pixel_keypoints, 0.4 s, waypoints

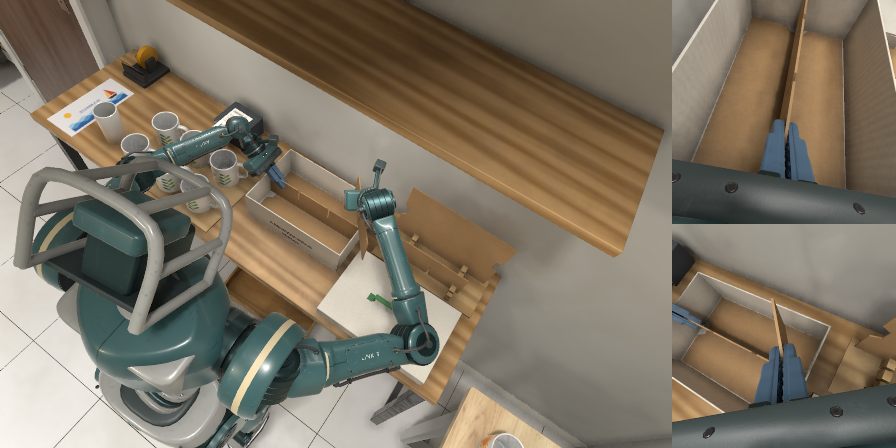R 66 -73 1126, -12 -15 98, 99 -2 12, 2. L -162 -122 1291, 54 71 44, -54 70 -47, 2. Base. Camera 1149, 11 -50 -86

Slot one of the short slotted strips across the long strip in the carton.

R493436518497435519502437515 L421392500445441502447437499
